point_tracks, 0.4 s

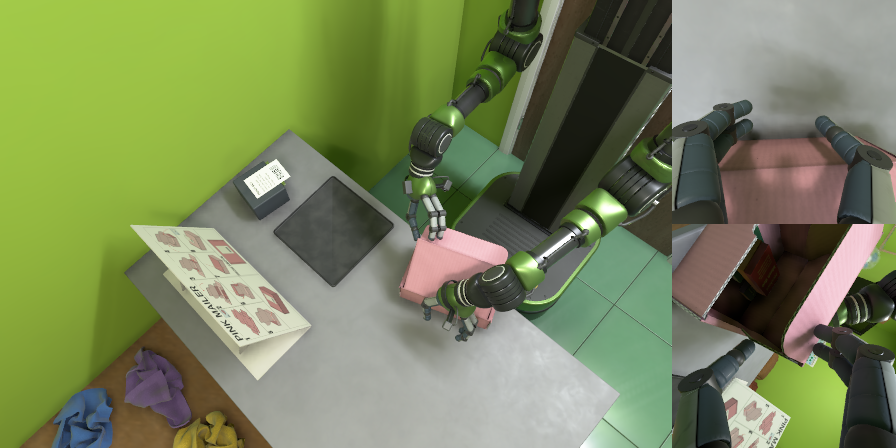R 219 24 1240, 12 99 0, 40 -5 -92, 64, tips 0 -41 146, 12 40 146, -12 40 147. L 263 243 1230, -7 64 77, -86 -42 27, 70, tips 0 44 146, 12 -42 146, -12 -43 146. Base. Camera 1304, -12 -43 -90
0: (419.1, 183.9, 1.240)
1: (415.4, 233.3, 1.278)
2: (434.7, 232.4, 1.201)
3: (0.000, -0.041, 0.146)
4: (0.012, 0.040, 0.146)
5: (-0.012, 0.040, 0.147)
10: (456.2, 297.4, 1.138)
11: (426.8, 314.8, 1.243)
12: (460.9, 332.4, 1.218)
13: (0.000, 0.044, 0.146)
14: (0.012, -0.042, 0.146)
15: (-0.012, -0.043, 0.146)
base: (0.000, 0.000, 0.000)

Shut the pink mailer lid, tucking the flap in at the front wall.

0: (421.9, 182.3, 1.253)
1: (415.9, 230.5, 1.295)
2: (436.0, 231.0, 1.223)
4: (0.012, 0.036, 0.146)
5: (-0.012, 0.039, 0.147)
10: (457.3, 294.2, 1.142)
11: (427.9, 311.8, 1.246)
12: (462.0, 329.4, 1.221)
13: (0.000, 0.045, 0.145)
